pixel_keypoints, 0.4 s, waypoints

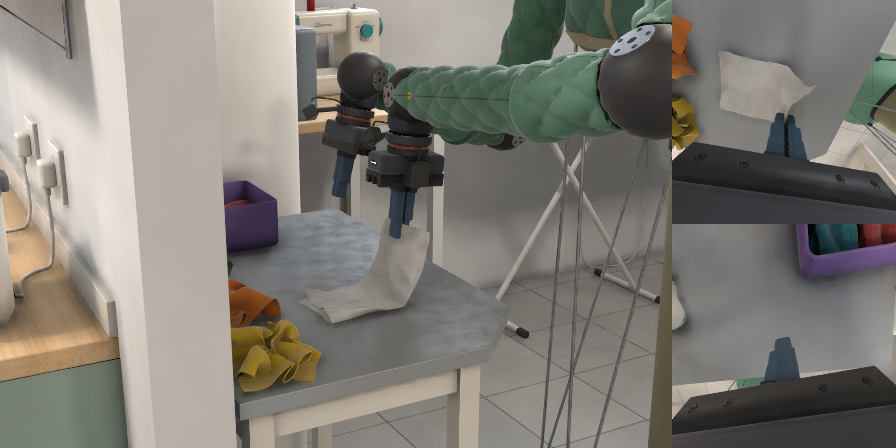R 6 -61 1748, -19 97 17, -51 -24 82, 0. L 98 9 1496, -9 96 25, 90 -3 44, 2. Base. Camera 560, -2 -96 -30

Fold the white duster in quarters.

L542395485550507489540509491 B500500500
